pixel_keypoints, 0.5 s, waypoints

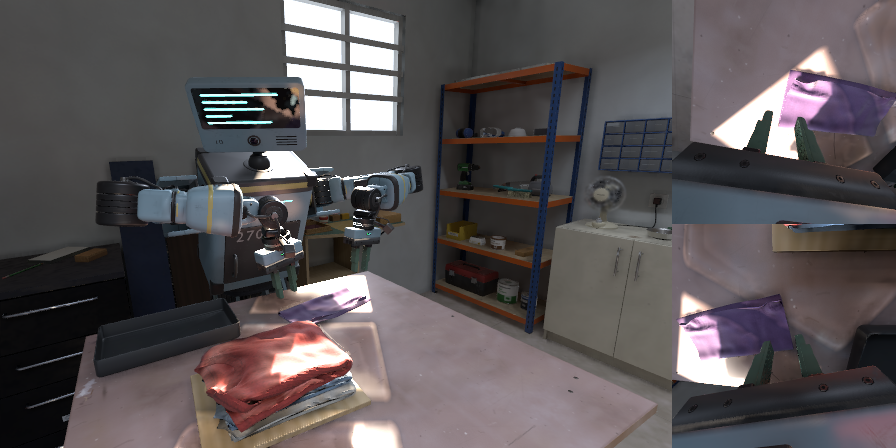R -126 168 880, 13 94 30, -74 30 -60, 32. L 72 131 1051, -9 99 14, -76 3 -66, 32. Base. Camera 1330, -2 -98 -22

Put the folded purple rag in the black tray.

R450568527463625521450636527 L521539498513598504523594498 B500500500
